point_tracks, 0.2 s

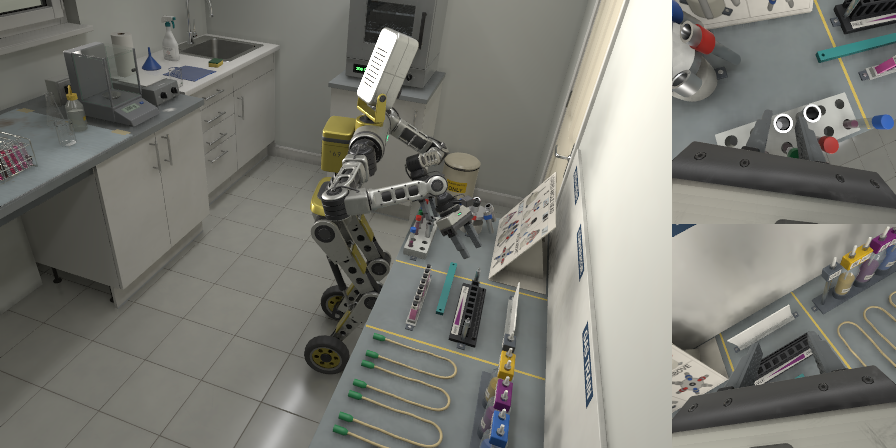R 388 71 1463, 50 87 2, -65 38 -66, 64. L 365 -32 1935, 31 95 9, -77 31 -56, 33. Base. Camera 1886, 6 -84 -55
0: (449.9, 211.5, 1.461)
1: (477.2, 241.9, 1.491)
2: (463.4, 254.1, 1.436)
10: (421.6, 184.6, 1.925)
11: (426.4, 216.8, 1.921)
12: (435.7, 212.6, 1.950)
base: (0.000, 0.000, 0.000)

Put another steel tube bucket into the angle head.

0: (449.8, 211.5, 1.461)
1: (477.2, 241.8, 1.491)
2: (463.3, 254.0, 1.435)
10: (421.6, 184.5, 1.924)
11: (427.7, 216.2, 1.925)
12: (434.4, 213.1, 1.946)
